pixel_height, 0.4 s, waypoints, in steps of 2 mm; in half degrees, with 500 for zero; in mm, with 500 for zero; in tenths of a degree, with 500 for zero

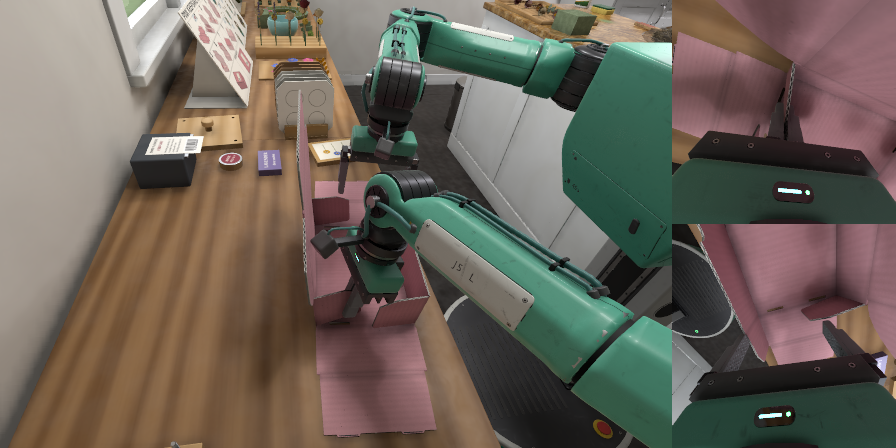R 92 421 575, -7 100 1, -100 -7 -1, 110. L 45 478 338, -24 97 -11, -27 4 96, 3. Base. Camera 1310, 3 67 74, 100 -5 0

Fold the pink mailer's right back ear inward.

R368196436499502501501 L348306414500502498497 B500500501
